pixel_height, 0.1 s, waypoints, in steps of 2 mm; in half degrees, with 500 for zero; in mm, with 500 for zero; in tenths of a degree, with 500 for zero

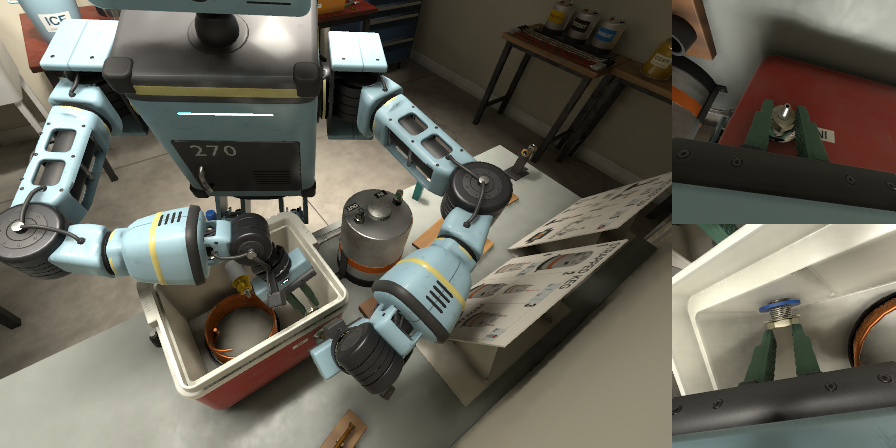R -22 637 319, 47 87 -13, -80 36 -49, 20. L 24 643 246, -24 87 44, -84 5 -54, 25. Base. Camera 1542, 4 76 65, 100 -6 0

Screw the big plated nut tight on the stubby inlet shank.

R307303452510500485500 L328339449479499535475 B500500500
